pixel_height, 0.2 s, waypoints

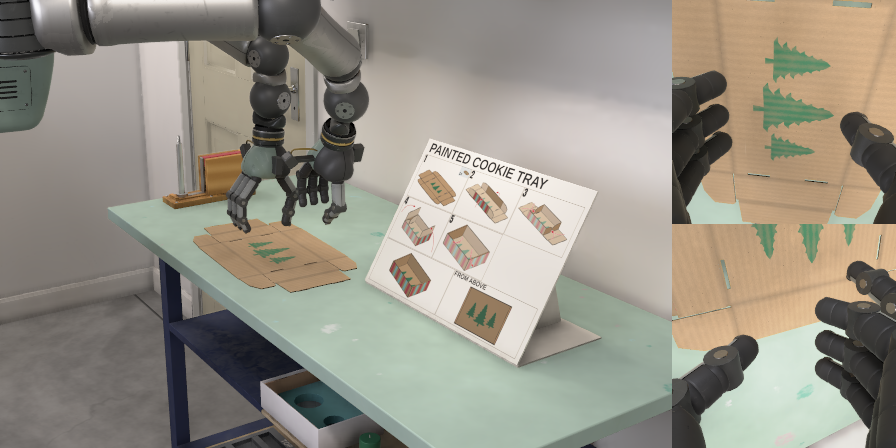R -28 527 1643, -19 92 33, -45 -38 81, 38, tips 0 -27 144, 23 29 146, 0 29 146, -23 29 146. L -140 567 1694, -8 100 -4, 88 9 48, 75, tips 0 48 146, 23 -45 147, 0 -45 147, -23 -44 147. Base. Camera 628, 0 32 95, 100 0 0

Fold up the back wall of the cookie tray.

R321207093500500500488t500511497i500494499m500494499r500494499 L263219059499471501485t500492499i500509500m500509500r500506500 B500500500
